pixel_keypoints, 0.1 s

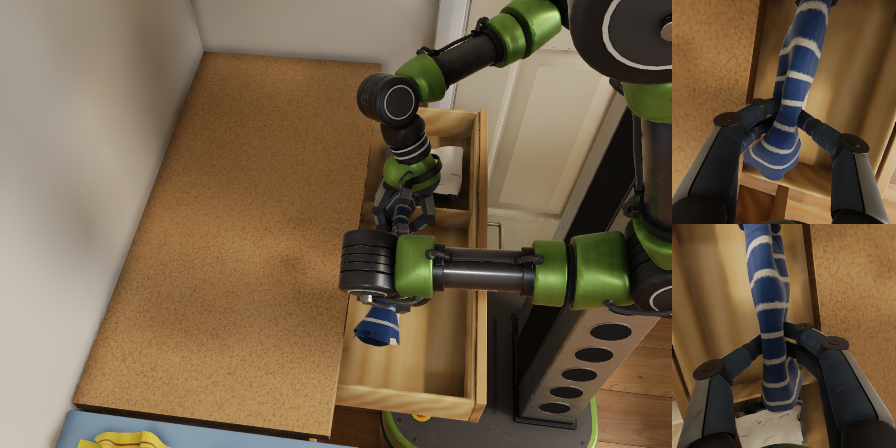R 95 6 1093, -22 77 60, -96 -27 -1, 8, tips 0 -22 143, 12 3 146, -12 2 145. L 79 111 1023, -14 24 96, 99 11 12, 11, tips 0 17 143, 12 -9 148, -12 -13 144. Base. Camera 1697, -3 -57 -82

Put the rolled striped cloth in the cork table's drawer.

R577429515564517514552513514t500517495i500486493m500489494 L569596517558613514546612516t500483493i500520490m500508497
